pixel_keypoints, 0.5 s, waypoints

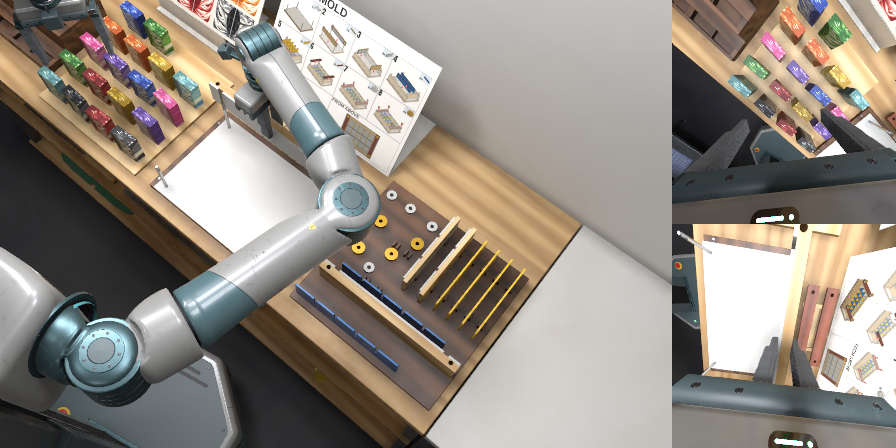R -136 -207 1402, 0 41 91, 64 -70 32, 22. L -563 -372 1431, 0 41 91, 98 -19 9, 128. Camera 1379, 0 -41 -91

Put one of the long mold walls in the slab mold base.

R430306504432359506439350501 L221186499276235500208252500
